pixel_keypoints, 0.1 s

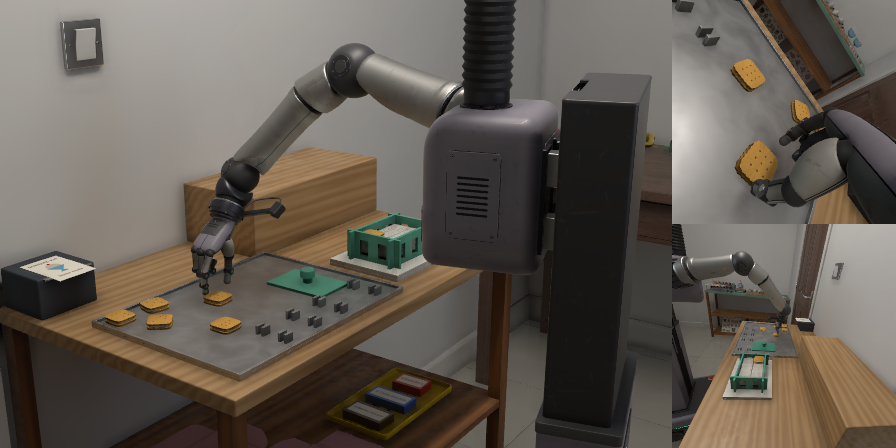R -212 106 1617, 1 95 30, -53 26 -81, 30, tips 13 10 104, 12 69 105, 6 36 62, -8 34 55. Base. Camera 1421, -1 -95 -30

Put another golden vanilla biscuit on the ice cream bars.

R378504504391592505371607502t500498500i500502500m500500500r500500500
